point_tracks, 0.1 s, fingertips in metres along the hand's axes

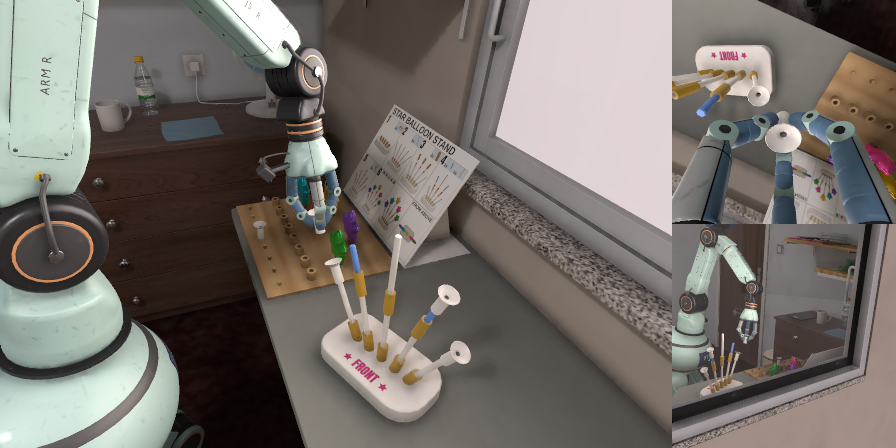R -32 -9 763, 12 90 41, -20 -38 90, 12, tips 0 -15 147, 12 7 147, -11 6 146. Base. Camera 652, 3 -83 -56
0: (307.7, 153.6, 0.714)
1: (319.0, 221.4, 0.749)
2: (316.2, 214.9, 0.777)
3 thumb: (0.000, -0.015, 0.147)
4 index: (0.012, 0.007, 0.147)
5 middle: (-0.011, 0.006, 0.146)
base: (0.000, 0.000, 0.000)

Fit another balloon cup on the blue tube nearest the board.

0: (318.8, 142.2, 0.674)
1: (331.9, 213.6, 0.709)
2: (329.7, 209.9, 0.727)
3 thumb: (0.000, -0.006, 0.143)
4 index: (0.001, -0.001, 0.141)
5 middle: (-0.002, 0.001, 0.141)
